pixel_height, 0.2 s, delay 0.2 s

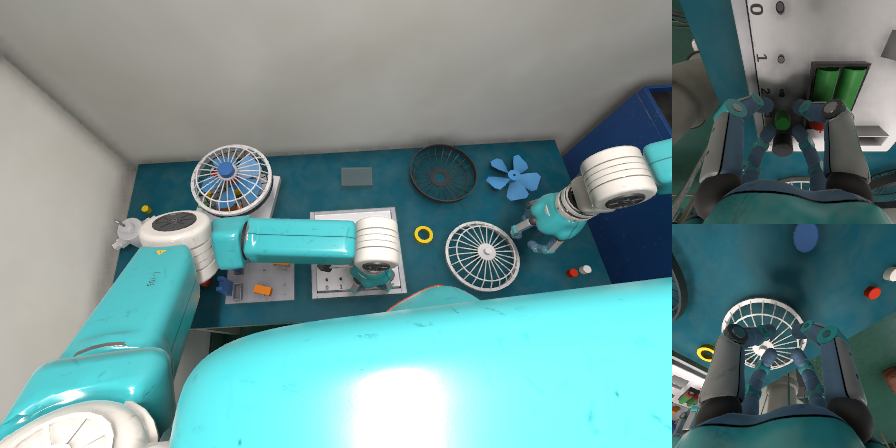R 382 595 218, 0 100 -1, 10 -1 -99, 28, tips 0 -21 123, 21 0 123, 0 21 123, -21 0 123. L 59 660 148, 3 100 0, -74 2 67, 32, tips 0 22 123, 24 0 123, 0 -23 123, -23 0 123. Base. Camera 694, -2 93 38, 100 2 0

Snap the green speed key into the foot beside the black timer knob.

R528232099500500500501t500500500i500500500m500500500r500500500 L368273045500500500506t500506502i502500502m500500500r499500500
